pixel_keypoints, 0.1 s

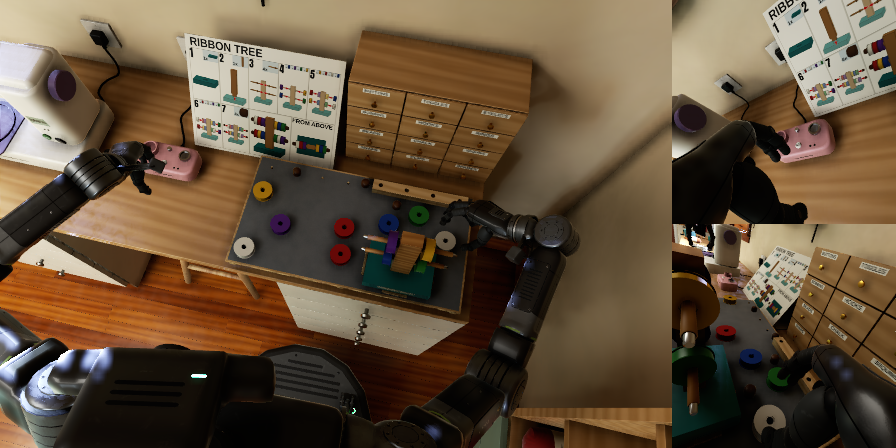R 277 21 1009, -42 40 81, -55 -83 12, 58, tips 15 10 124, 24 83 126, 6 83 125, -10 40 66, -21 39 59. L -429 -110 994, 0 39 92, 15 91 -38, 59, tips 15 -10 124, 24 -84 125, 6 -83 125, -10 -40 66, -21 -39 60. Base. Camera 1059, 0 -39 -92

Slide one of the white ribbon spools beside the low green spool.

R642478513625530516605495520t500500500i500500500r500500500l500500500 L288383500311451499312402501t499501500i500500500m500500500r500500500l500500500 B500500500
